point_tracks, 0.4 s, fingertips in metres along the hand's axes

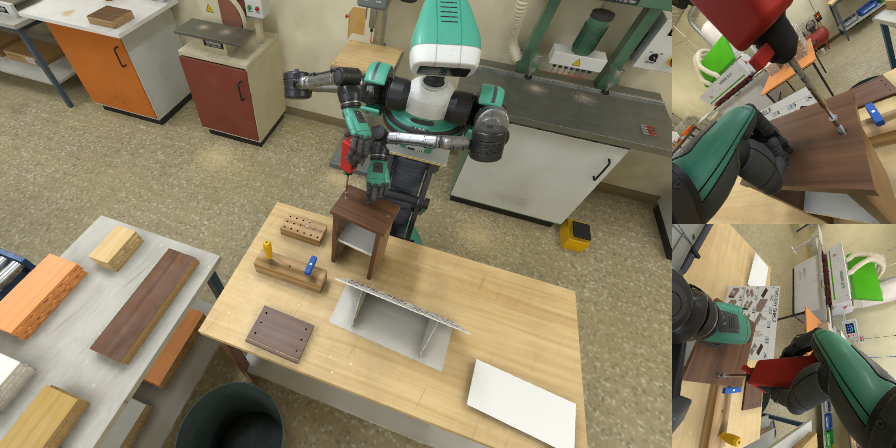R 46 -207 1032, -34 76 55, 66 61 -44, 35, tips 12 21 124, 20 71 125, 5 72 125, -13 69 122, -27 66 109. L 113 -79 1159, -8 82 56, 7 -56 83, 0, tips 21 -44 80, 17 -49 125, 6 -44 75, -10 -40 66, -22 -39 60. Base. Camera 1209, 3 -60 -80
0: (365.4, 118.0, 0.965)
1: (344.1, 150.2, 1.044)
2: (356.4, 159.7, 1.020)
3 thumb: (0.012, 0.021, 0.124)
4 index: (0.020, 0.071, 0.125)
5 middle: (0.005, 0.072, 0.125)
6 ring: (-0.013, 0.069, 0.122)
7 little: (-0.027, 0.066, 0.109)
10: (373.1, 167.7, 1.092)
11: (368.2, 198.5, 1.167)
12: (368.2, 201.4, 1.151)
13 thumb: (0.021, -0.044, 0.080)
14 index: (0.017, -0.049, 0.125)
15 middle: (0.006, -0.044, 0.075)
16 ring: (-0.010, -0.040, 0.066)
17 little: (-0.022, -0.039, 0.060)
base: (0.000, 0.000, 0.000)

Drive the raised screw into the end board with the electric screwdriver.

0: (364.9, 119.3, 0.968)
1: (345.4, 152.6, 1.044)
2: (354.4, 159.5, 1.026)
3 thumb: (0.023, 0.074, 0.096)
4 index: (0.020, 0.040, 0.113)
5 middle: (0.005, 0.054, 0.119)
6 ring: (-0.012, 0.061, 0.120)
10: (371.8, 174.5, 1.102)
11: (367.7, 204.0, 1.180)
12: (367.7, 207.1, 1.164)
13 thumb: (0.022, -0.045, 0.080)
14 index: (0.015, -0.061, 0.127)
16 ring: (-0.010, -0.041, 0.066)
